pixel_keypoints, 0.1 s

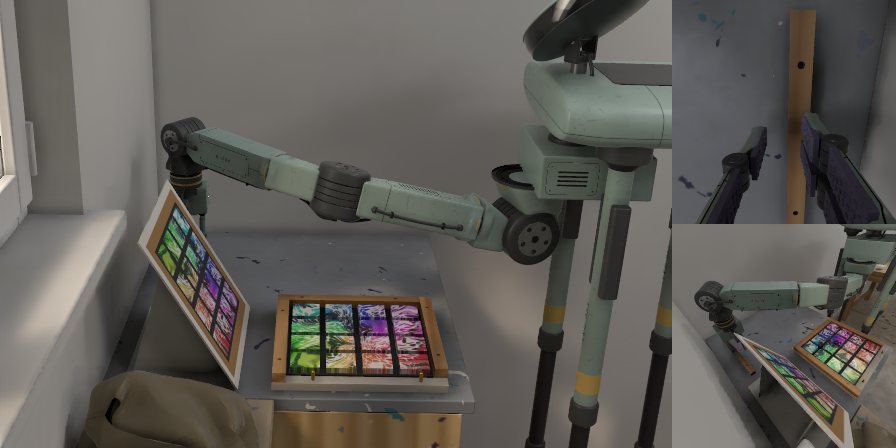R -300 57 1949, -1 93 37, -100 0 -3, 30. Base. Camera 847, 3 -93 -37

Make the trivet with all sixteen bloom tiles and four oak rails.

R345464501359547501335546501 B500500500
